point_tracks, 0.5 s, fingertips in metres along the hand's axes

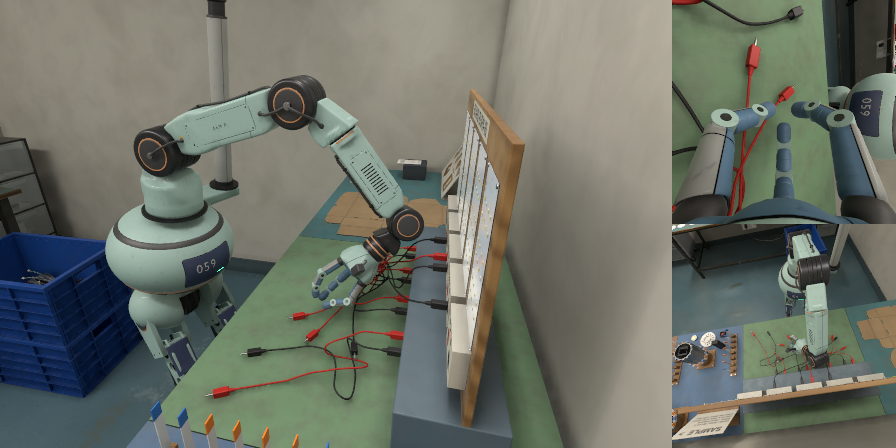R -30 167 871, -73 68 10, -54 -65 53, 22, tips 0 -19 147, 16 9 146, -16 9 147. Base. Camera 556, -1 -92 -40
0: (360.4, 260.9, 0.859)
1: (326.9, 302.9, 0.860)
2: (317.4, 289.2, 0.882)
3 thumb: (0.000, -0.019, 0.147)
4 index: (0.016, 0.009, 0.146)
5 middle: (-0.016, 0.009, 0.147)
base: (0.000, 0.000, 0.000)

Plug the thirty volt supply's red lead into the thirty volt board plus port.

0: (347.5, 265.9, 0.853)
1: (313.3, 307.5, 0.857)
2: (304.6, 293.4, 0.879)
5 middle: (-0.016, 0.009, 0.146)
